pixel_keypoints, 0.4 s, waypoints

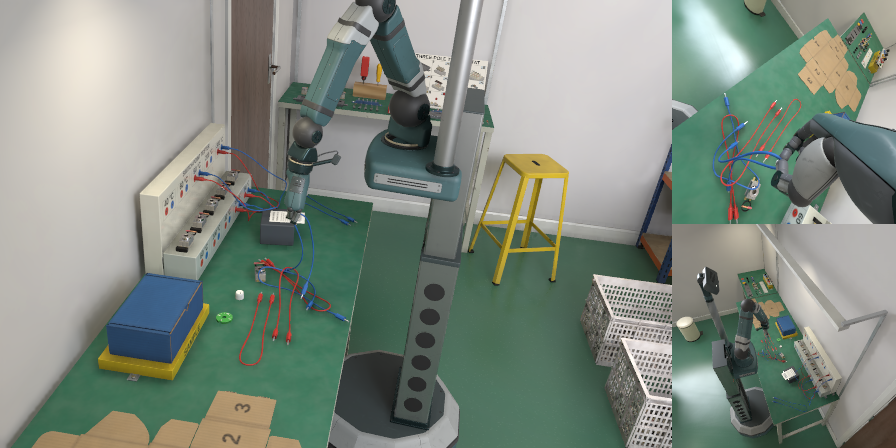R -108 -21 1642, -13 54 83, -22 80 -55, 0, tips 17 39 107, 19 52 109, 7 45 63. Base. Camera 1824, 8 -88 -47

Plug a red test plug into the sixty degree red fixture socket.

R464462501460496500458505500t501512493i503489493m500499501 B500500501
